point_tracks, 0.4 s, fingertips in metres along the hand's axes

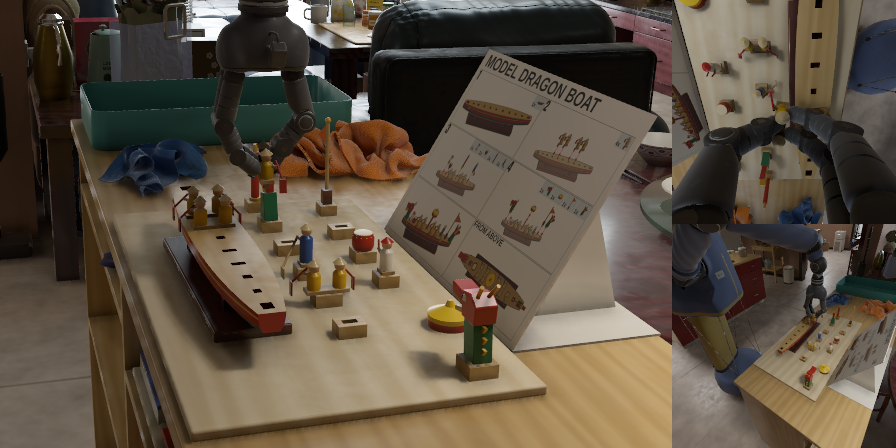R -92 -83 1340, -3 94 33, -97 4 -23, 2, tips 0 -12 175, 15 13 178, -15 11 178. Camera 525, 2 -95 -32
0: (261.8, 59.5, 1.300)
1: (269.5, 155.6, 1.343)
2: (252.0, 156.2, 1.338)
3 thumb: (0.000, -0.012, 0.175)
4 index: (0.015, 0.013, 0.178)
5 middle: (-0.015, 0.011, 0.178)

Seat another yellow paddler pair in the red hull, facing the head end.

0: (248.9, 65.6, 1.268)
1: (254.0, 163.1, 1.313)
2: (242.9, 166.2, 1.298)
3 thumb: (0.000, -0.001, 0.170)
4 index: (0.015, 0.004, 0.174)
5 middle: (-0.015, 0.001, 0.174)
